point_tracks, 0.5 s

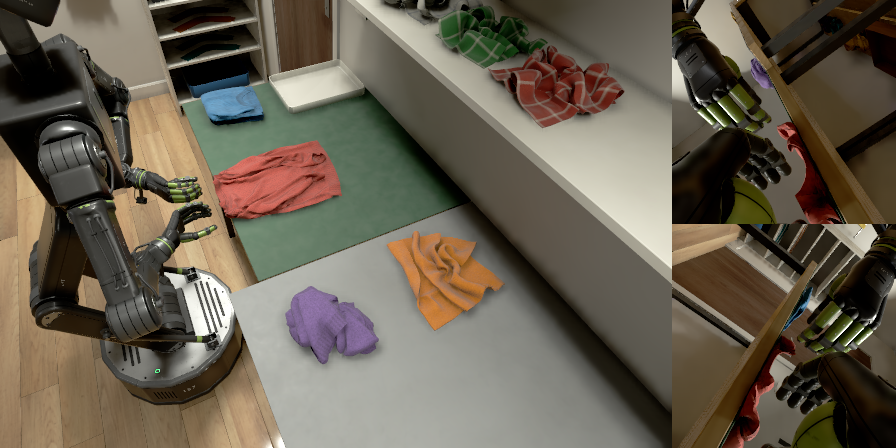R -366 -9 1291, 90 -29 32, -42 -69 59, 44, tips 15 17 125, 21 76 125, 4 76 125, -13 77 122, -27 80 110. L -437 -118 1387, 91 -27 31, -41 -70 59, 44, tips 15 -17 124, 21 -77 125, 4 -77 125, -12 -77 122, -28 -80 109. Base. Camera 1803, 0 -65 -76
0: (165.9, 231.9, 1.253)
1: (211.2, 227.4, 1.272)
2: (205.6, 212.3, 1.309)
3: (0.015, 0.017, 0.125)
4: (0.021, 0.076, 0.125)
5: (0.004, 0.076, 0.125)
6: (-0.013, 0.077, 0.122)
7: (-0.027, 0.080, 0.110)
10: (154.2, 194.4, 1.349)
11: (192.1, 178.4, 1.406)
12: (196.7, 191.8, 1.368)
13: (0.015, -0.017, 0.124)
14: (0.021, -0.077, 0.125)
15: (0.004, -0.077, 0.125)
16: (-0.012, -0.077, 0.122)
17: (-0.028, -0.080, 0.109)
base: (0.000, 0.000, 0.000)

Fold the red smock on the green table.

0: (189.2, 214.0, 1.224)
1: (236.5, 216.2, 1.249)
2: (228.4, 197.0, 1.298)
3: (0.015, 0.008, 0.124)
4: (0.021, 0.085, 0.125)
5: (0.004, 0.086, 0.125)
6: (-0.013, 0.085, 0.122)
7: (-0.027, 0.088, 0.110)
10: (173.3, 171.2, 1.339)
11: (210.0, 158.0, 1.413)
12: (216.8, 173.8, 1.366)
13: (0.015, -0.009, 0.124)
14: (0.021, -0.085, 0.125)
15: (0.004, -0.084, 0.125)
16: (-0.012, -0.085, 0.122)
17: (-0.028, -0.087, 0.109)
